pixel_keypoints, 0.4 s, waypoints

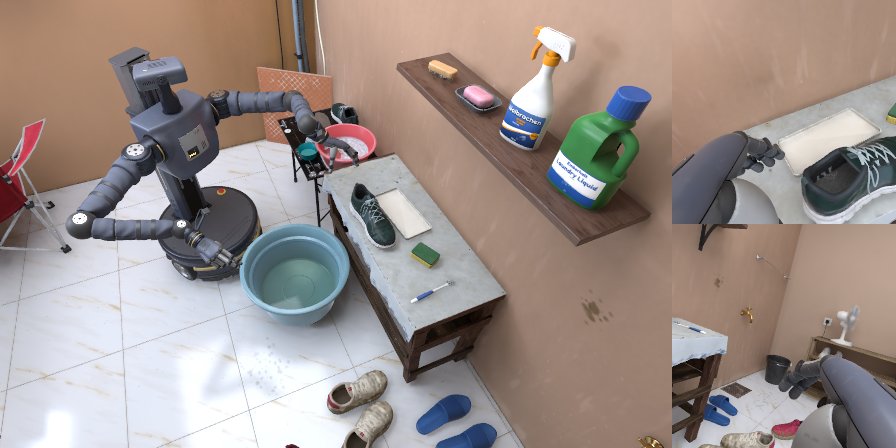R -370 135 1446, 67 56 50, 49 18 -85, 70, tips 15 4 124, 23 89 125, 6 89 125, -10 40 66, -22 39 59. L 30 -226 1576, 18 88 44, -93 29 -21, 96, tips 15 10 124, 21 -103 125, 4 -103 125, -13 -104 122, -28 -103 103. Base. Camera 1847, -1 -65 -76

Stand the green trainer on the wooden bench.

R371528500395548503402560497t500500500i500500500m500501500r500500500l500500500 L498369499490417499517407500t500501500i500499500m500500500r500500500l500500500 B500500500
